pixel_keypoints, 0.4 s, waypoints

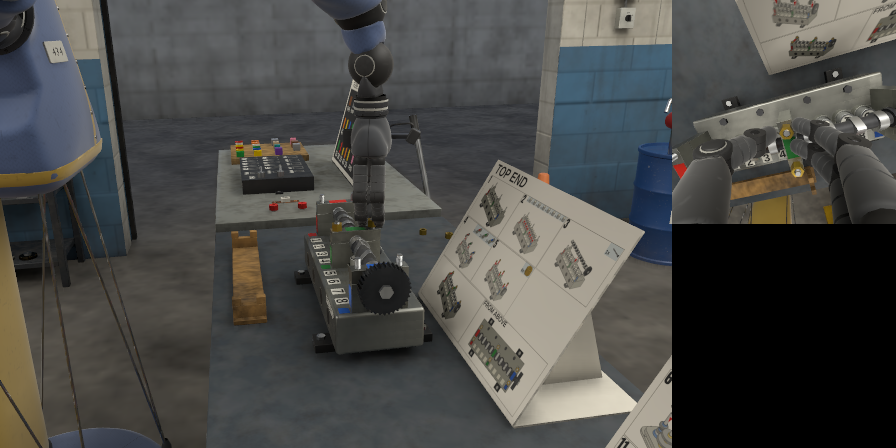R 65 -20 1106, 3 95 32, -15 32 -93, 18, tips 0 -21 176, 15 19 178, -15 19 178. Base. Camera 513, -2 -95 -31

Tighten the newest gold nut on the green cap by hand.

R533386501529479497537486505t500504500i500495500m500496500
